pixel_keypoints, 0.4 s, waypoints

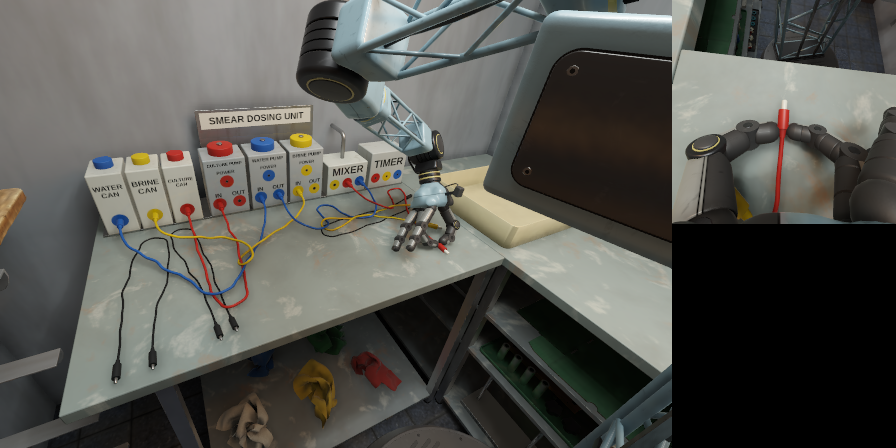R 288 60 877, 13 99 -2, -89 10 -45, 8, tips 0 -18 157, 30 125 157, 0 14 161, -30 124 157. Camera 1332, 7 -82 -56

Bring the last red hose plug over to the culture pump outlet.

R595468501604531499598532503t500502500i500488510m500496498r500490508
